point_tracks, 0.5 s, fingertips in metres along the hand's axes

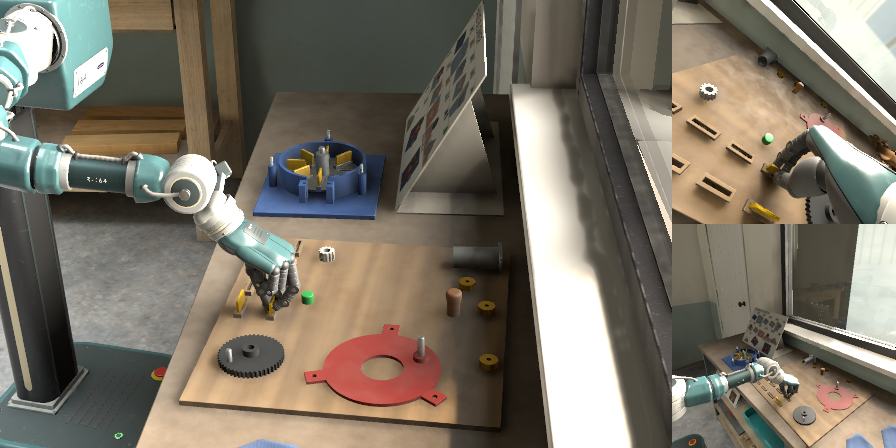R -96 112 1632, 3 88 47, 99 5 -16, 0, tips 15 40 125, 24 54 126, 6 55 125, -10 40 59, -21 40 54. Base. Camera 906, -3 -88 -47
0: (266.1, 227.5, 1.575)
1: (264.8, 297.1, 1.633)
2: (277.7, 297.9, 1.630)
3 thumb: (0.015, 0.040, 0.125)
4 index: (0.024, 0.054, 0.126)
5 middle: (0.006, 0.055, 0.125)
6 ring: (-0.010, 0.040, 0.059)
7 little: (-0.021, 0.040, 0.054)
base: (0.000, 0.000, 0.000)

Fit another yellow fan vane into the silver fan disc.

0: (266.6, 218.7, 1.573)
1: (265.0, 288.7, 1.631)
2: (278.3, 289.4, 1.628)
3 thumb: (0.016, 0.050, 0.121)
4 index: (0.023, 0.049, 0.124)
5 middle: (0.006, 0.051, 0.123)
6 ring: (-0.010, 0.041, 0.056)
7 little: (-0.021, 0.041, 0.052)
